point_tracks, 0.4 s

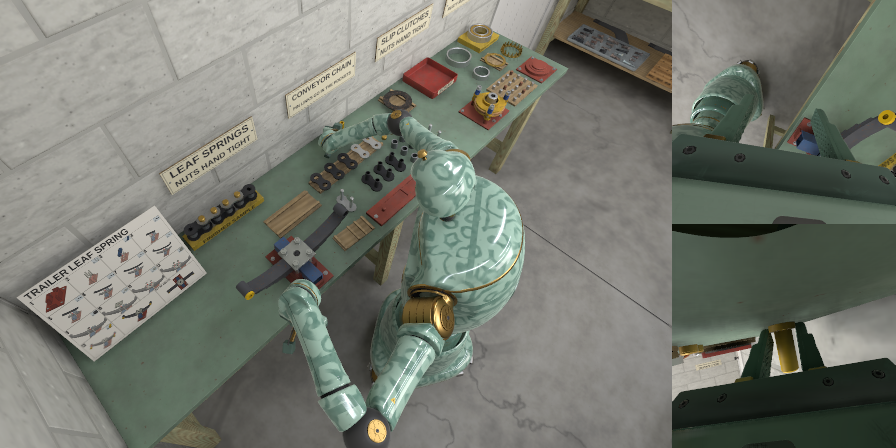R 25 -415 1732, 23 -45 86, -96 -22 14, 28. L -79 275 1033, -1 52 85, -85 -45 27, 70. Base. Camera 1268, 0 -53 -85
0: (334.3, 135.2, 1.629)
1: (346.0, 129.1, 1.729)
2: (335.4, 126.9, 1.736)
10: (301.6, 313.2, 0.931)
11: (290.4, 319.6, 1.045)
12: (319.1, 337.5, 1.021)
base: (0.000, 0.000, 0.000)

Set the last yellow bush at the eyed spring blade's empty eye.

0: (335.8, 122.4, 1.571)
1: (343.1, 117.5, 1.677)
2: (338.5, 116.7, 1.679)
10: (301.5, 313.2, 0.931)
11: (290.3, 319.6, 1.045)
12: (319.1, 337.5, 1.021)
